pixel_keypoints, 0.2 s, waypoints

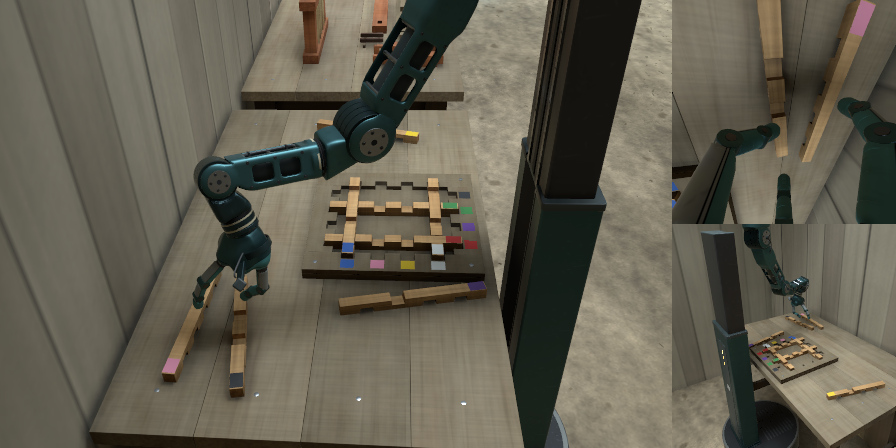R -180 121 1224, -19 71 68, -85 -46 24, 95, tips 0 -14 152, 66 38 153, -66 38 153. Base. Camera 890, -4 -80 -60

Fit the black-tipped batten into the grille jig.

R416538491438623498375594474t500500500i501500501m500500500 B500500500
